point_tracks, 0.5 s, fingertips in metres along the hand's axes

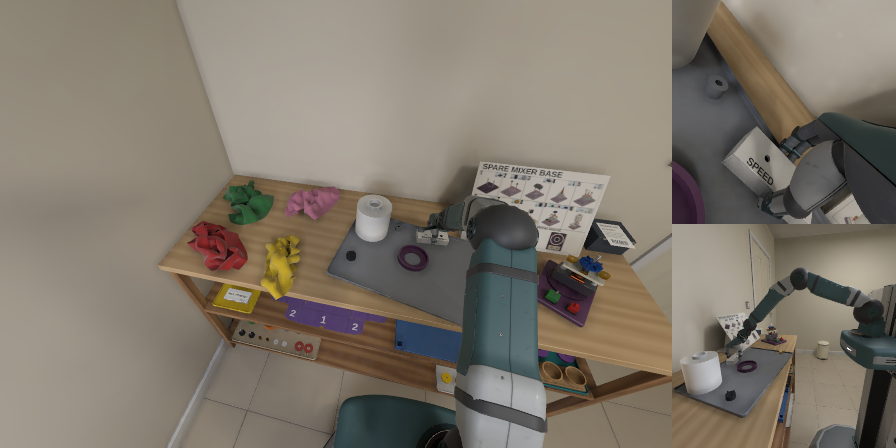R 377 45 1012, 10 69 71, 15 -72 68, 43, tips 15 17 125, 24 74 126, 7 75 126. Base. Camera 780, 0 -70 -71
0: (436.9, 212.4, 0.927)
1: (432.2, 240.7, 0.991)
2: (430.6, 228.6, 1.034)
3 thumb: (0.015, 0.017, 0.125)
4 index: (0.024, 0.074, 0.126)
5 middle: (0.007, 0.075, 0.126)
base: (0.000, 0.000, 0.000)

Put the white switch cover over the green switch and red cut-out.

0: (436.9, 212.4, 0.927)
1: (432.0, 239.0, 0.997)
2: (430.8, 230.3, 1.028)
3 thumb: (0.017, 0.043, 0.118)
4 index: (0.023, 0.061, 0.122)
5 middle: (0.006, 0.062, 0.122)
